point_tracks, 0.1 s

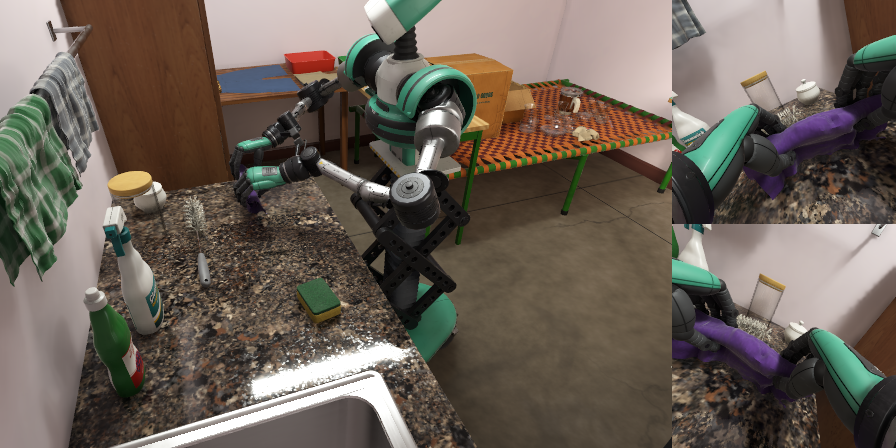R -283 -143 1297, -30 94 13, -82 -19 -54, 14, tips 14 30 125, 21 61 126, 3 57 127, -12 50 122, -28 52 110. L -249 -79 1206, -51 61 60, 85 23 48, 16, tips 16 -30 124, 21 -59 124, 4 -61 124, -12 -60 122, -28 -61 110. Base. Camera 826, -1 -82 -57
0: (252.3, 136.9, 1.282)
1: (246.5, 176.9, 1.306)
2: (235.9, 174.1, 1.288)
3: (0.014, 0.030, 0.125)
4: (0.021, 0.061, 0.126)
5: (0.003, 0.057, 0.127)
6: (-0.012, 0.050, 0.122)
7: (-0.028, 0.052, 0.110)
10: (263.7, 165.0, 1.133)
11: (252.1, 196.3, 1.214)
12: (240.1, 193.0, 1.197)
13: (0.016, -0.030, 0.124)
14: (0.021, -0.059, 0.124)
15: (0.004, -0.061, 0.124)
16: (-0.012, -0.060, 0.122)
17: (-0.028, -0.061, 0.110)
base: (0.000, 0.000, 0.000)

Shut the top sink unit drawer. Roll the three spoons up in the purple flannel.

0: (251.5, 138.4, 1.284)
1: (240.8, 177.1, 1.300)
2: (234.7, 175.0, 1.289)
3: (0.017, 0.045, 0.120)
4: (0.020, 0.050, 0.123)
5: (0.005, 0.050, 0.124)
10: (263.0, 166.5, 1.136)
11: (245.6, 196.4, 1.209)
12: (239.0, 194.0, 1.199)
13: (0.016, -0.040, 0.121)
14: (0.021, -0.057, 0.123)
15: (0.004, -0.060, 0.124)
16: (-0.013, -0.058, 0.121)
17: (-0.027, -0.059, 0.109)
